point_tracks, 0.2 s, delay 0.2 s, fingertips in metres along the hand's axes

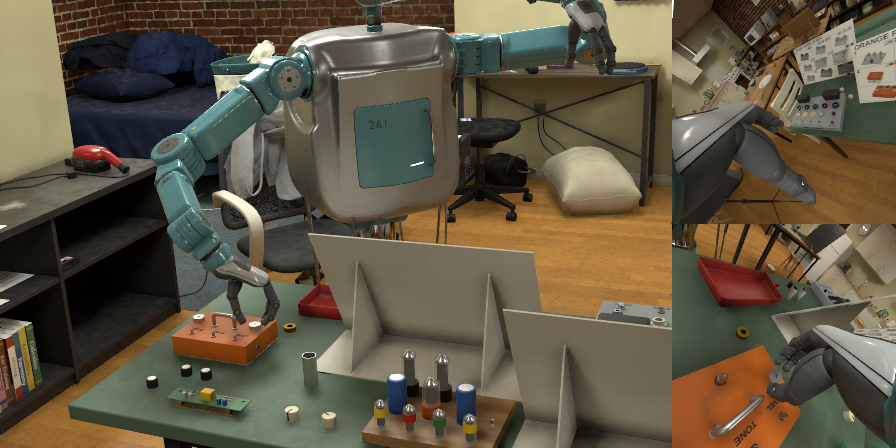R -165 187 1833, 5 95 31, 100 -5 0, 30, tips 15 25 124, 24 69 125, 6 69 126. L 533 -337 1952, 6 95 31, -41 -26 88, 96, tips 15 12 123, 21 -106 124, 4 -106 125. Base. Camera 807, -6 -95 -31
0: (247.7, 260.2, 1.796)
1: (239.9, 317.0, 1.833)
2: (264.7, 315.8, 1.833)
3 thumb: (0.015, 0.025, 0.124)
4 index: (0.024, 0.069, 0.125)
5 middle: (0.006, 0.069, 0.126)
10: (586.9, 7.0, 1.915)
11: (568.3, 61.7, 2.003)
12: (603.4, 67.7, 1.901)
13 thumb: (0.015, 0.012, 0.123)
14 index: (0.021, -0.106, 0.124)
15 middle: (0.004, -0.106, 0.125)
base: (0.000, 0.000, 0.000)

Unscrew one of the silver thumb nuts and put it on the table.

0: (247.6, 259.8, 1.796)
1: (243.9, 313.3, 1.849)
2: (261.8, 318.7, 1.818)
4 index: (0.024, 0.070, 0.125)
10: (586.9, 7.0, 1.915)
11: (568.3, 61.7, 2.003)
12: (603.5, 67.7, 1.901)
